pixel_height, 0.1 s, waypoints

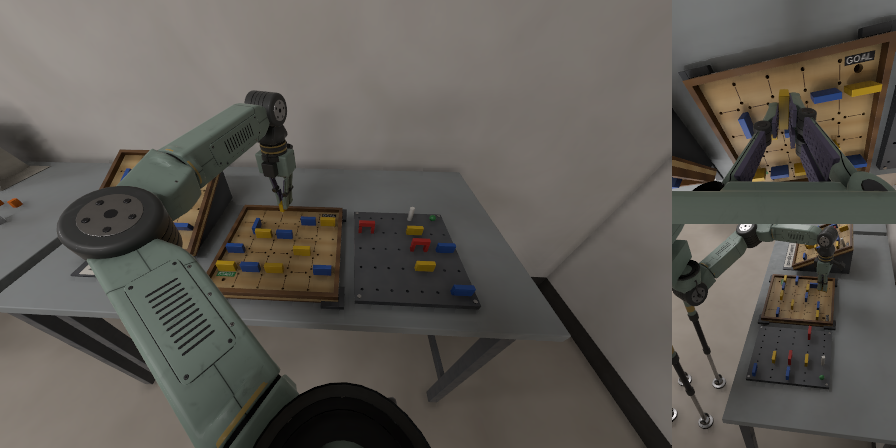R -152 398 549, 1 100 0, 97 -1 -26, 11. Base. Camera 494, 0 67 74, 100 0 0

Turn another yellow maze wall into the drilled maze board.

R278201075500477500489 B500501500
